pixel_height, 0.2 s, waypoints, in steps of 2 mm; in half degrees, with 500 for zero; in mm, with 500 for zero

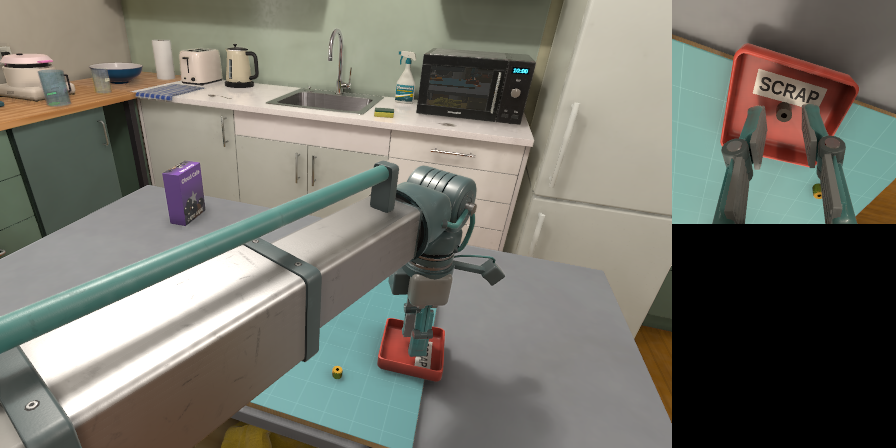R 136 432 464, 0 100 0, 8 0 -100, 29. Camera 1271, 2 47 88, 100 -4 0

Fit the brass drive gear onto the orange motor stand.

R408322435500500500500
